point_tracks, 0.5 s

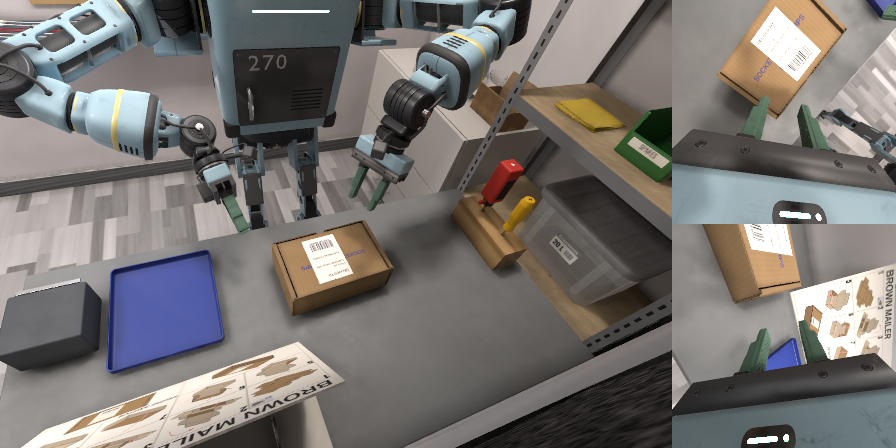R -195 6 692, 45 89 -2, 27 -15 -95, 40. L 58 -54 712, -36 79 50, -75 -57 35, 40. Base. Camera 673, 12 -64 -76
0: (215.2, 174.1, 0.694)
1: (240.9, 227.7, 0.721)
2: (240.9, 223.5, 0.664)
10: (386.7, 146.7, 0.651)
11: (351.4, 190.0, 0.722)
12: (373.2, 205.2, 0.701)
base: (0.000, 0.000, 0.000)

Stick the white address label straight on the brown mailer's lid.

0: (197.9, 171.2, 0.660)
1: (225.6, 226.9, 0.694)
2: (224.5, 224.4, 0.637)
10: (402.4, 137.3, 0.653)
11: (365.6, 181.3, 0.724)
12: (387.8, 196.2, 0.703)
